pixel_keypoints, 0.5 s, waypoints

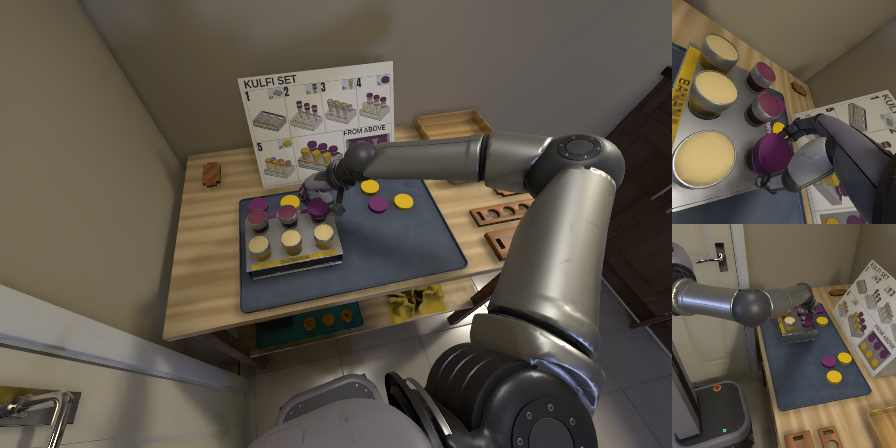R -43 -45 662, -1 57 82, -86 -42 28, 52, tips 13 5 105, 20 70 105, 5 69 105, -9 36 47. Base. Head -19 55. Camera 1424, 0 -57 -82

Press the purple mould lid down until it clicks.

R470396467485464479453437475t500491500i500511500m500513500r500499506 B500500500 E501500
